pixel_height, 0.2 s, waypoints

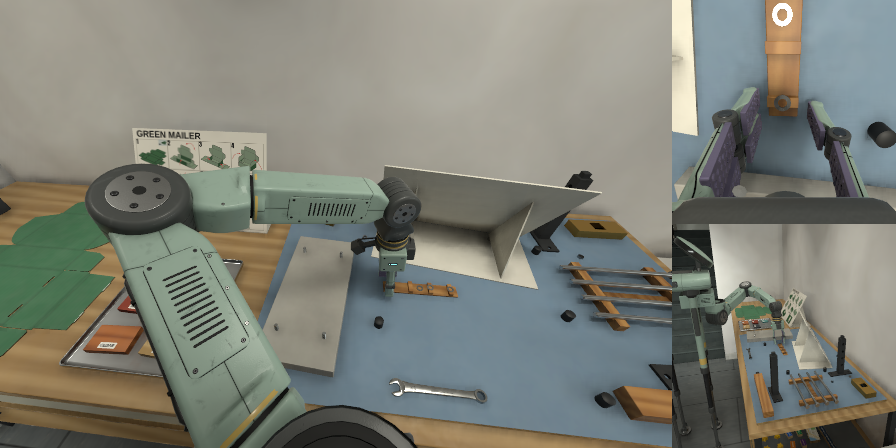R 128 513 379, 9 99 4, -9 5 -99, 44. Base. Camera 556, 0 66 75, 100 0 0

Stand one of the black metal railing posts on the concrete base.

R388274066500500500500 B500500500
